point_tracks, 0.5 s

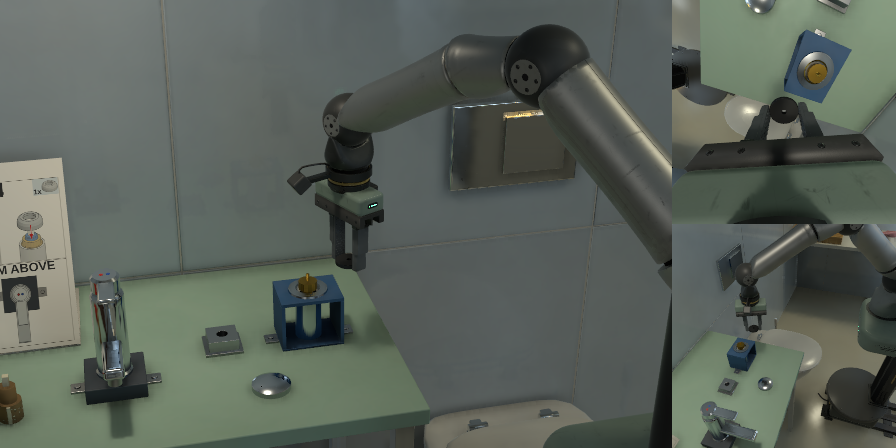R 20 50 1620, 0 90 43, -61 -34 71, 40. Camera 898, 0 -90 -43
0: (347.8, 183.9, 1.568)
1: (360.0, 262.6, 1.598)
2: (335.7, 248.4, 1.642)

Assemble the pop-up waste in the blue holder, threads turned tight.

0: (311.2, 173.2, 1.582)
1: (328.1, 245.8, 1.630)
2: (296.4, 243.2, 1.638)
